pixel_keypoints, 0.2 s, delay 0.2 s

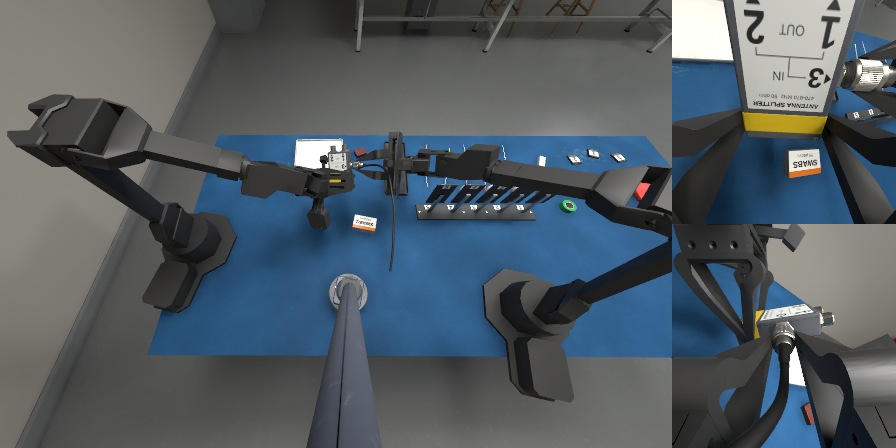R 64 -156 596, -89 -10 44, -1 -97 -24, 19. L 12 -120 628, 44 -17 88, 90 8 -43, 60. Camera 647, 0 -44 -90

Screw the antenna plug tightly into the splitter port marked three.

R569410500522420483524405516 L482435500515435503492435497
